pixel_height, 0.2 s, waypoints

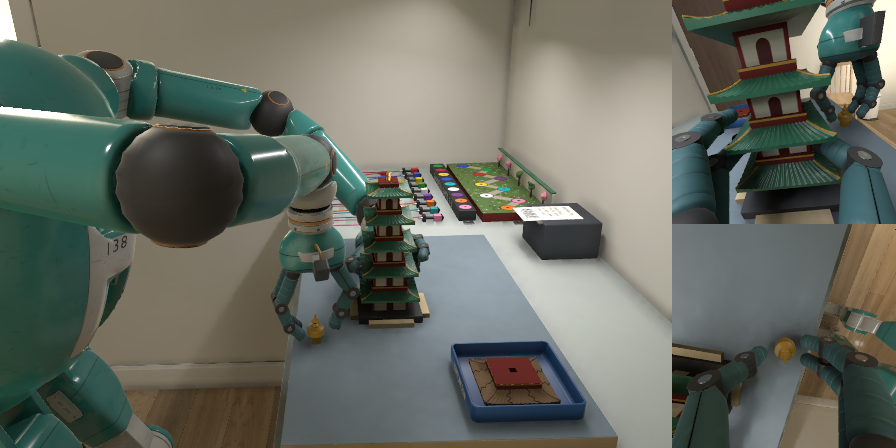R -41 413 691, 0 100 1, -97 0 -25, 36, tips 0 -27 145, 12 26 147, -12 26 147. L 67 379 786, 2 4 -100, -98 22 -1, 56, tips 0 30 145, 12 -58 147, -12 -29 148. Base. Camera 464, -1 36 93, 100 3 0

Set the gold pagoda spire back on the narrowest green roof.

R315325045500500500499t500503500i500496500m500496500 L386268086500500501485t500486497i500499500m500522494 B500500500
